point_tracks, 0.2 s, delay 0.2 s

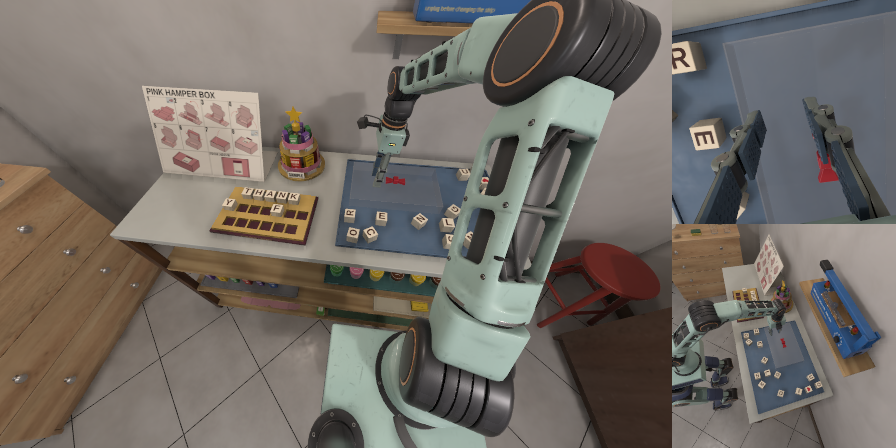R 136 -159 742, -9 59 81, 3 -81 59, 43. Base. Camera 1431, 0 -59 -81
0: (385.9, 143.4, 0.646)
1: (376.9, 181.6, 0.724)
2: (375.4, 168.6, 0.761)
base: (0.000, 0.000, 0.000)

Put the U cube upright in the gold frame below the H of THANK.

0: (421.5, 138.7, 0.660)
1: (403.9, 174.7, 0.744)
2: (409.5, 163.7, 0.777)
